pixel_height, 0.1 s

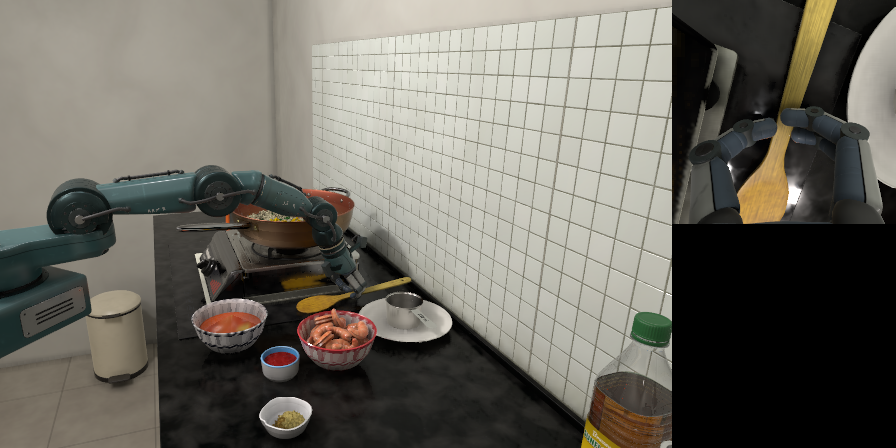R 43 519 1089, 35 92 17, 64 -10 -76, 7, tips 0 -13 108, 10 4 108, -10 12 110. Camera 536, 0 30 95, 100 0 0

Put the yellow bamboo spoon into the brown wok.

R353289029500500500497t500501500i500500501m500496498
